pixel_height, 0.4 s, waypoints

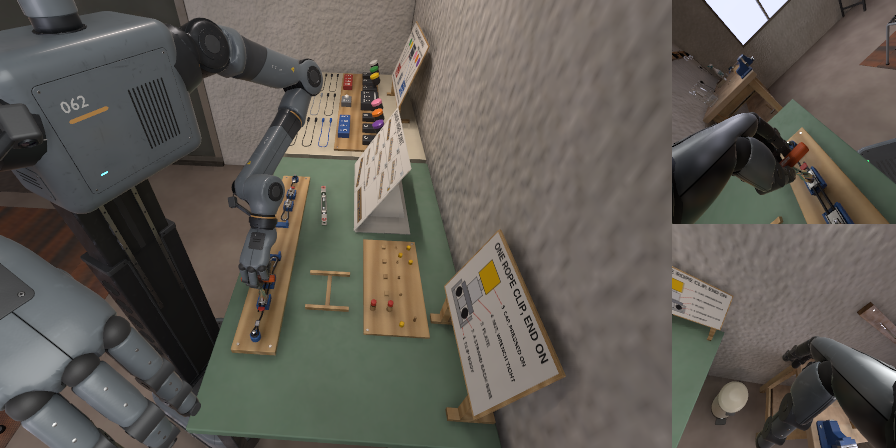R -164 262 106, 0 100 0, 88 0 -47, 96, tips 17 -13 122, 29 106 123, 6 107 125, -18 107 121. L -185 661 512, 2 100 0, 16 0 99, 9, tips 17 -34 124, 25 -61 124, 6 -58 124, -13 -41 59. Base. Camera 794, 1 68 73, 100 -2 0

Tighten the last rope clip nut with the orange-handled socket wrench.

R116377532500500500500 L257276132501537501491t502480492i499510496m500508496r500499498 B500500500
